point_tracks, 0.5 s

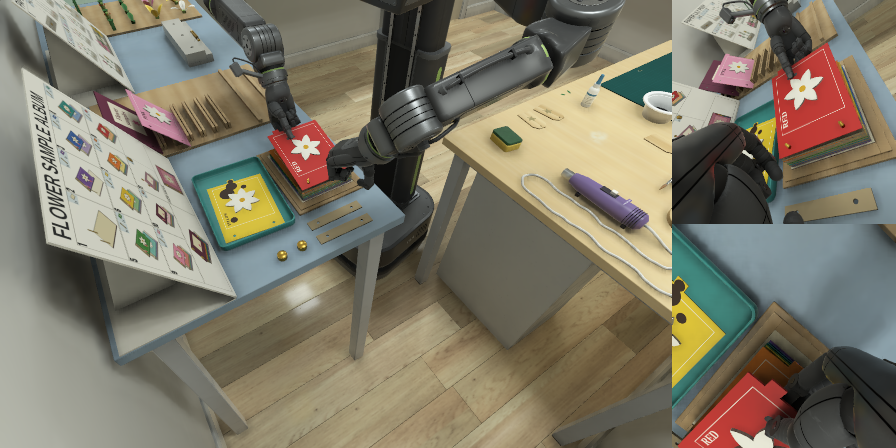R -101 -194 808, 46 83 -31, -15 42 90, 0, tips 13 36 104, 19 44 105, 6 44 105, -8 36 47, -18 35 43. L 26 -78 672, -1 64 77, 84 42 -35, 17, tips 14 -18 91, 14 -60 91, 6 -37 62, -8 -34 56, -18 -33 50. Base. Camera 1368, 1 -64 -77
0: (266.8, 95.7, 0.845)
1: (289.2, 132.3, 0.799)
2: (288.8, 138.0, 0.817)
3: (0.013, 0.036, 0.104)
4: (0.019, 0.044, 0.105)
5: (0.006, 0.044, 0.105)
6: (-0.008, 0.036, 0.047)
7: (-0.018, 0.035, 0.043)
10: (351.7, 125.2, 0.580)
11: (357.7, 184.6, 0.665)
12: (340.4, 176.7, 0.678)
13: (0.014, -0.018, 0.091)
14: (0.014, -0.060, 0.091)
15: (0.006, -0.037, 0.062)
16: (-0.008, -0.034, 0.056)
17: (-0.018, -0.033, 0.050)
base: (0.000, 0.000, 0.000)

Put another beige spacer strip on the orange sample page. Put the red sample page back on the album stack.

0: (267.1, 97.7, 0.849)
1: (289.4, 134.2, 0.803)
2: (289.0, 139.9, 0.821)
3: (0.014, 0.045, 0.101)
4: (0.018, 0.039, 0.103)
5: (0.005, 0.039, 0.103)
6: (-0.008, 0.036, 0.046)
10: (341.5, 140.8, 0.607)
11: (347.3, 196.9, 0.691)
12: (333.2, 187.1, 0.708)
16: (-0.008, -0.034, 0.055)
17: (-0.018, -0.033, 0.049)
